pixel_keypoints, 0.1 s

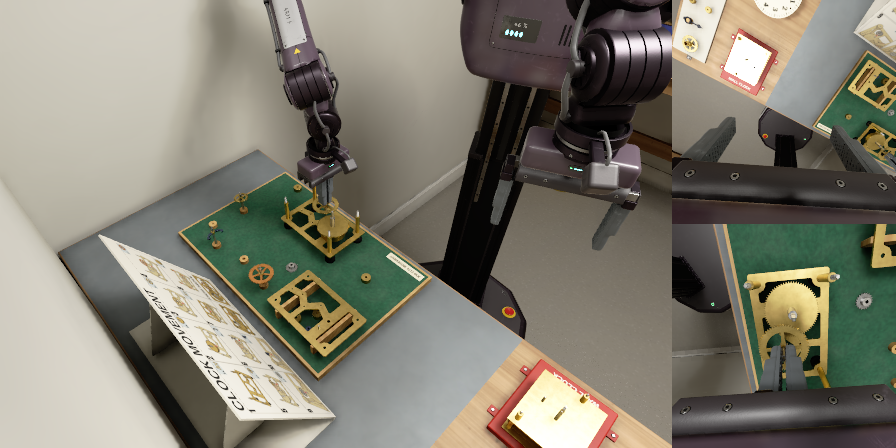R -25 -60 1026, 1 70 71, -73 49 -48, 4. L 263 2 559, 2 70 71, -92 -26 28, 110. Base. Camera 811, -2 -70 -71

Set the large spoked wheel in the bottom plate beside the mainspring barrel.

R487399504491460502485464505 L744382500 B500500500
